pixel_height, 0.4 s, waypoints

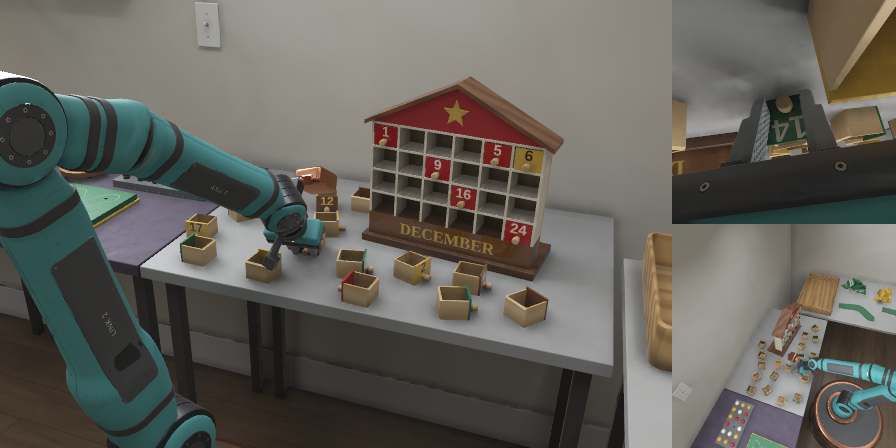R -62 652 1252, 18 75 63, -96 0 26, 30. Base. Camera 671, 0 43 90, 100 -1 0

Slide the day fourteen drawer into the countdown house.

R304250017500499500500 B500500500
